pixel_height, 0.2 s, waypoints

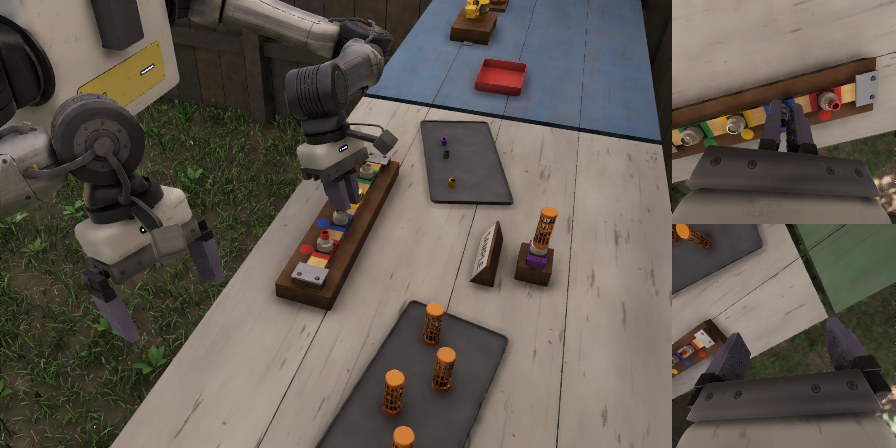R -173 424 406, 23 95 -20, -66 0 -75, 94. L 11 534 721, 23 95 -22, -70 0 -71, 11. Camera 628, 0 63 78, 100 0 0

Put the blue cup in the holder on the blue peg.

R167294204 L343199089500500500498
